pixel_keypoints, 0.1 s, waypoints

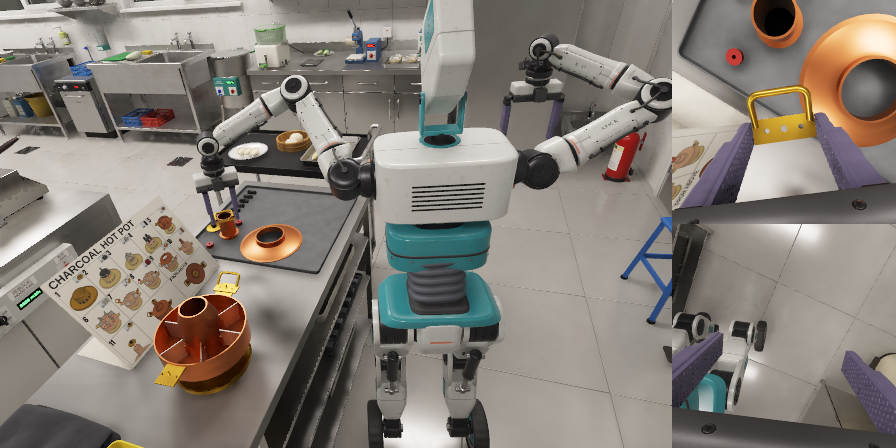R 585 -268 1235, 8 82 57, 100 -5 -7, 128. L -365 -20 1320, 4 83 55, 92 -25 30, 66. Base. Camera 859, -8 -82 -57

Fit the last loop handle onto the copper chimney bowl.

R695311500 L366458420383499439365517417 B501500500
